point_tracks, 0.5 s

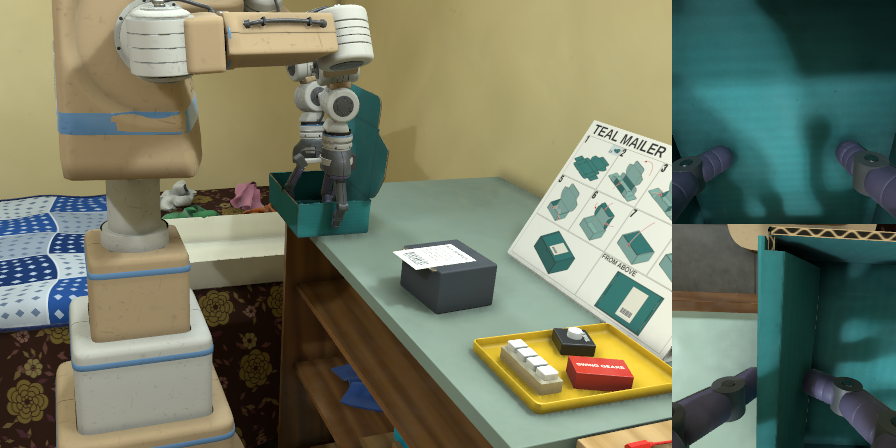R -7 -11 1455, -6 94 34, -34 -34 88, 20, tips 0 -18 143, 0 18 145. L -47 -37 1560, 1 99 15, 94 -6 33, 65, tips 0 41 146, 0 -41 147. Base. Camera 1336, 5 -94 -34
0: (334.9, 160.2, 1.414)
1: (334.9, 220.9, 1.437)
2: (328.3, 214.4, 1.472)
3: (0.000, -0.018, 0.143)
4: (0.000, 0.018, 0.145)
10: (312.7, 150.4, 1.543)
11: (332.0, 204.9, 1.574)
12: (294.6, 206.8, 1.546)
13: (0.000, 0.041, 0.146)
14: (0.000, -0.041, 0.147)
base: (0.000, 0.000, 0.000)

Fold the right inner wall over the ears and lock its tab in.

0: (335.9, 163.3, 1.406)
1: (333.5, 221.9, 1.443)
2: (329.9, 217.6, 1.462)
3: (0.000, 0.003, 0.135)
4: (0.000, -0.010, 0.132)
10: (312.0, 153.3, 1.544)
11: (331.8, 207.5, 1.576)
12: (293.8, 209.7, 1.548)
13: (0.000, 0.041, 0.145)
14: (0.000, -0.041, 0.148)
